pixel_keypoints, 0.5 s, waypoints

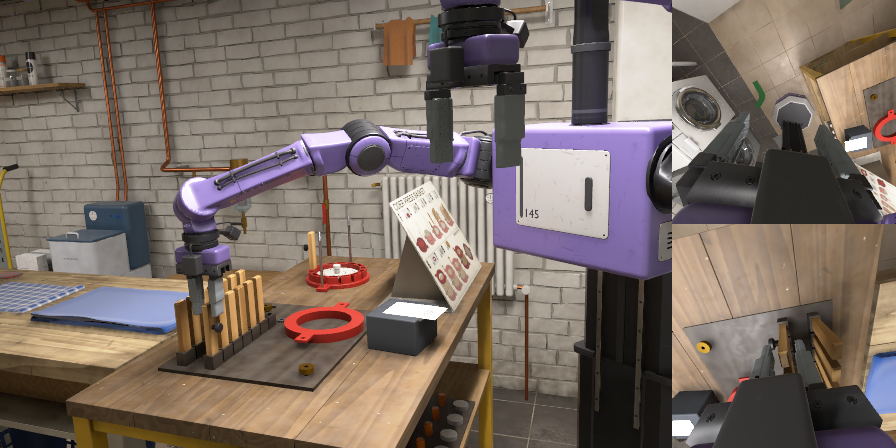R -248 163 1176, 6 98 19, -93 -2 38, 32. L 153 -78 676, 6 98 19, -52 -13 84, 94. Base. Camera 494, -6 -98 -19

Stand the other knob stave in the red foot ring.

R366537501376627506368626496 L633228500 B500500500
